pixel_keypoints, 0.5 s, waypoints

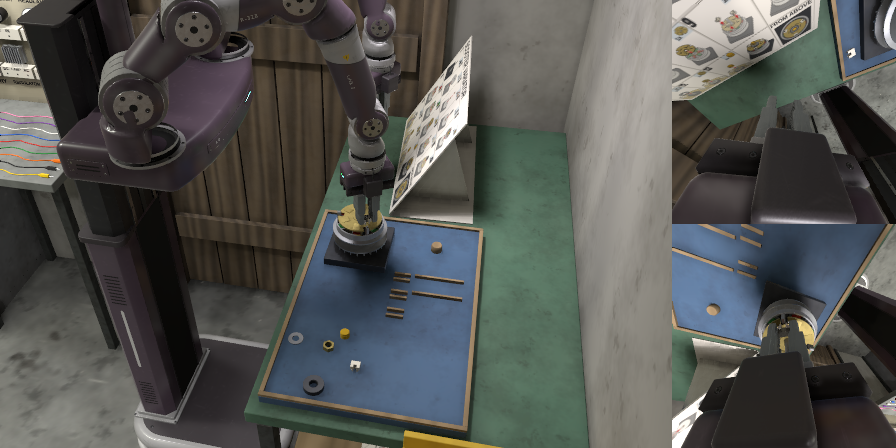R 61 -18 1346, 2 77 64, -96 20 -21, 16. L 93 -246 1521, 1 76 65, -74 44 -51, 22. Base. Camera 1849, -2 -76 -65

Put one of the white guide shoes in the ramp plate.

R530419504536489503523494504 L541265500 B500500500
